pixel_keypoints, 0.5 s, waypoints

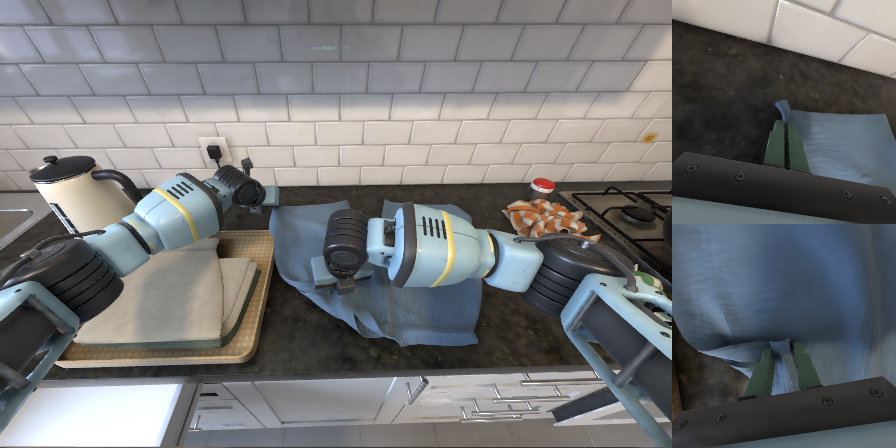R 5 142 555, -6 57 82, 98 -14 17, 26. L -187 -58 751, 18 13 97, 98 -3 -18, 3. Base. Head 0 42. Camera 1412, 0 -74 -67

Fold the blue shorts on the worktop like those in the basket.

R504557500494594503506590497 L418456500440470500436470498 B500500500 E500499
